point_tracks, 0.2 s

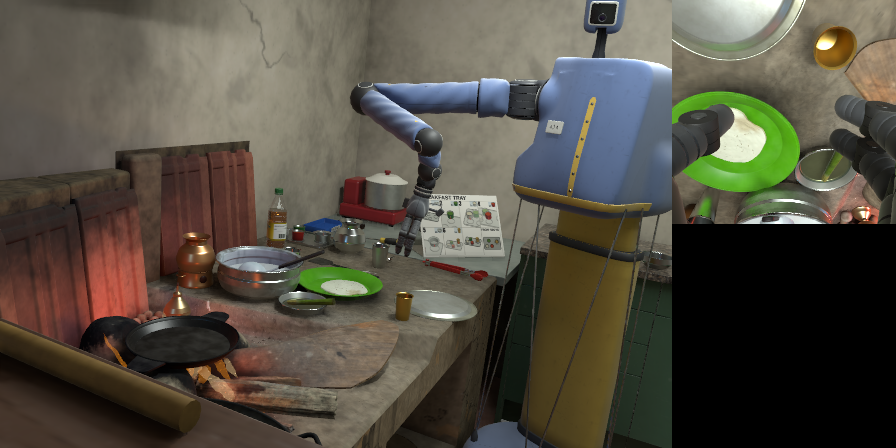R 232 71 2009, -26 93 27, -25 20 -95, 80, tips 0 -52 177, 15 50 178, -15 51 178. Base. Camera 748, 8 -97 -23
0: (415.5, 210.7, 1.977)
1: (406.8, 240.8, 2.056)
2: (402.6, 247.9, 1.961)
3: (0.000, -0.052, 0.177)
4: (0.015, 0.050, 0.178)
5: (-0.015, 0.051, 0.178)
base: (0.000, 0.000, 0.000)

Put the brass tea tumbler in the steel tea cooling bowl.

0: (422.8, 215.9, 1.933)
1: (413.3, 246.3, 2.014)
2: (409.4, 254.0, 1.918)
3: (0.000, -0.053, 0.177)
4: (0.015, 0.051, 0.178)
